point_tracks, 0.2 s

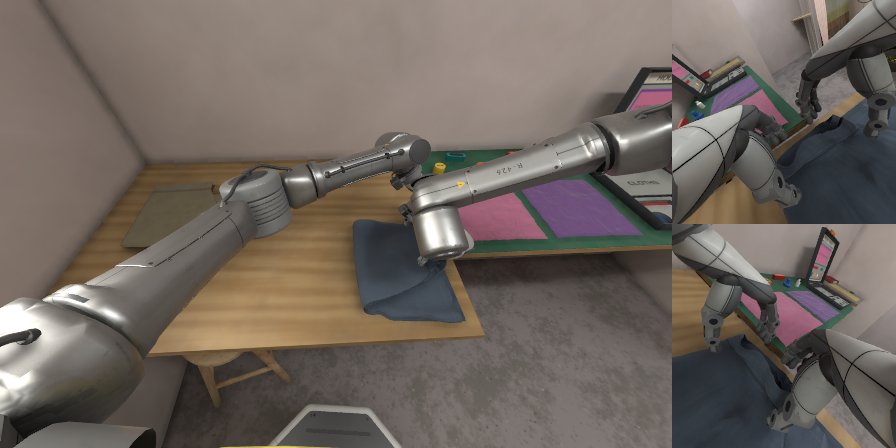R 249 74 637, -7 52 85, 89 -36 29, 75, tips 11 5 134, 24 96 135, 7 96 135, -12 96 132. L 244 2 704, 0 79 61, -99 -6 9, 75, tips 11 -5 134, 25 -96 135, 7 -97 135, -11 -97 131. Base. Head 3 48. Camera 1357, 0 -67 -74
0: (457.0, 228.5, 0.535)
1: (419.3, 260.2, 0.623)
2: (448.7, 245.5, 0.651)
3: (0.011, 0.005, 0.134)
4: (0.024, 0.096, 0.135)
5: (0.007, 0.096, 0.135)
6: (-0.012, 0.096, 0.132)
10: (433.2, 185.5, 0.630)
11: (405.6, 222.6, 0.708)
12: (440.7, 224.7, 0.700)
13: (0.011, -0.005, 0.134)
14: (0.025, -0.096, 0.135)
15: (0.007, -0.097, 0.135)
16: (-0.011, -0.097, 0.131)
base: (0.000, 0.000, 0.000)
head: (0.049, 0.830)

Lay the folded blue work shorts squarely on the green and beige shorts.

0: (457.5, 229.3, 0.533)
1: (420.5, 260.6, 0.623)
2: (450.1, 245.2, 0.648)
3: (0.011, 0.005, 0.133)
6: (-0.012, 0.097, 0.132)
10: (433.1, 184.9, 0.630)
11: (407.0, 222.6, 0.709)
12: (442.4, 223.9, 0.698)
14: (0.025, -0.097, 0.135)
15: (0.007, -0.096, 0.135)
16: (-0.011, -0.096, 0.131)
